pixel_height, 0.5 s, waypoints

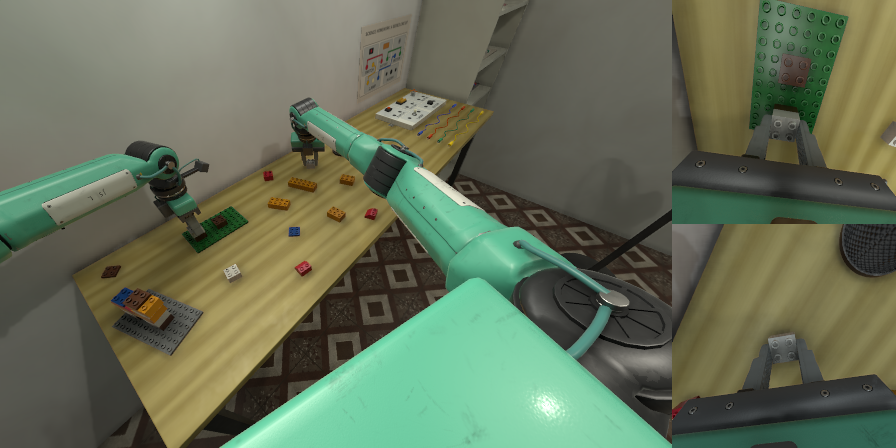R -94 526 800, -1 97 25, 100 0 2, 31. L -383 502 452, 0 100 0, 73 0 -68, 31. Base. Camera 548, 0 74 68, 100 0 0

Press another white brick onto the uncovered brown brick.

R295160062500486500490 L192225052500500500517 B500500500
